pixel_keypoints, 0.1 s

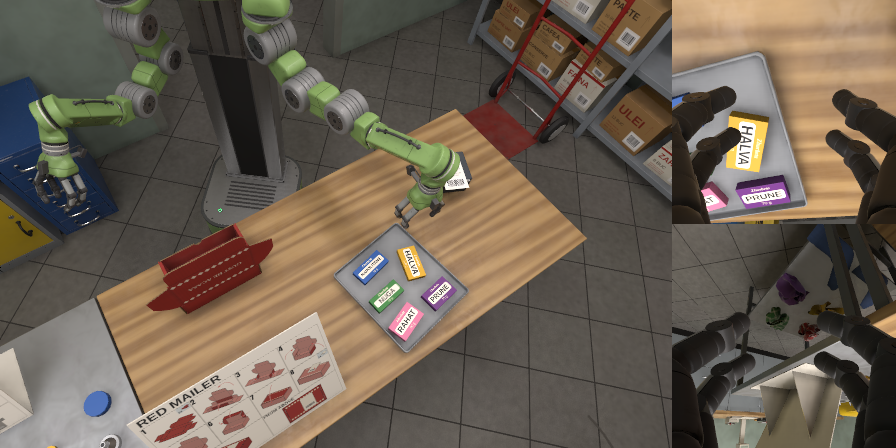R -764 -66 1162, -23 83 51, 93 34 -13, 49, tips 19 -33 147, 18 33 146, -18 33 147, -18 -33 146. L 234 -29 1212, -4 46 88, 89 -38 24, 72, tips 18 44 146, 18 -44 147, -18 -44 147, -18 44 147. Base. Camera 2009, 4 -47 -88

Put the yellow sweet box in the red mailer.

R223406500217457500238470500t500500500i500500500m500500500r500500500 L589451500593474501564494499t500499500i500500500m500501500r500500500 B499541456
